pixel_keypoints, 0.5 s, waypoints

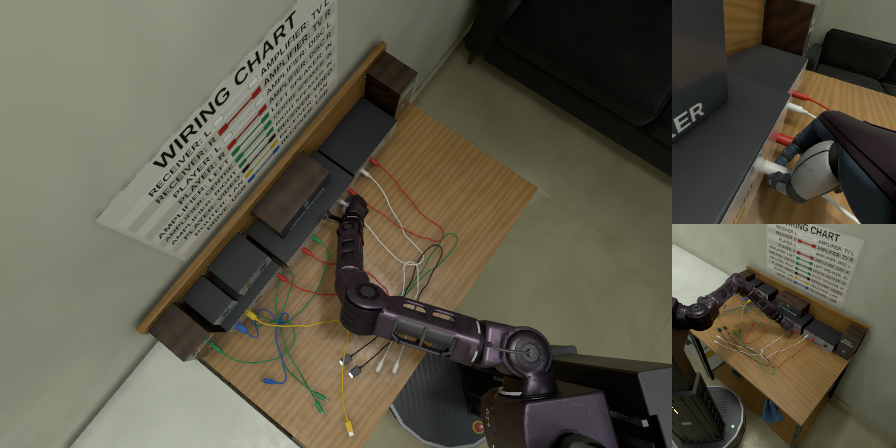R 27 -60 1251, -36 -8 93, 64 -75 18, 0, tips 12 30 104, 13 49 105, 5 38 53, -9 36 47, -18 35 43. Base. Camera 1240, 0 -24 -97

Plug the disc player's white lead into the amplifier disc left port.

R527471499506474497512463499t500495500i500505500r500500501l500500500 B500500500
